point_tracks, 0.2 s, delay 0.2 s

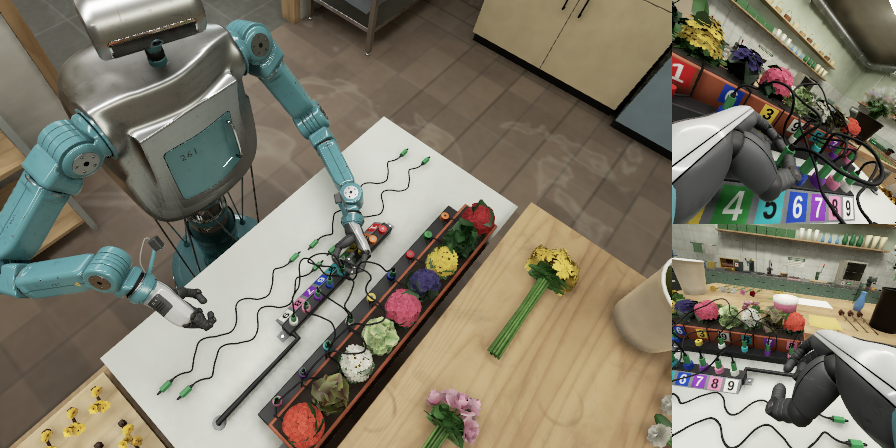R -277 185 935, 46 18 87, 56 70 -44, 11, tips 18 29 106, 17 66 107, 6 44 74. L 13 124 1122, -58 78 -23, -80 -51 31, 1, tips 21 -35 107, 18 -57 109, 6 -45 63. Base. Camera 1945, 5 -50 -87
0: (164.6, 306.6, 0.831)
1: (205.8, 301.6, 0.942)
2: (211.9, 312.9, 0.928)
3: (0.018, 0.029, 0.106)
4: (0.017, 0.066, 0.107)
5: (0.006, 0.044, 0.074)
10: (365.9, 234.2, 1.150)
11: (336.9, 267.7, 1.125)
12: (343.4, 272.1, 1.119)
13: (0.021, -0.035, 0.107)
14: (0.018, -0.057, 0.109)
15: (0.006, -0.045, 0.063)
base: (0.000, 0.000, 0.000)

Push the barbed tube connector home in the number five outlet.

0: (164.9, 306.6, 0.830)
1: (206.1, 301.6, 0.942)
2: (212.3, 312.8, 0.928)
4: (0.017, 0.066, 0.108)
10: (365.7, 234.1, 1.150)
11: (336.4, 267.5, 1.127)
12: (343.5, 272.3, 1.119)
13: (0.021, -0.032, 0.107)
14: (0.018, -0.058, 0.109)
15: (0.006, -0.044, 0.063)
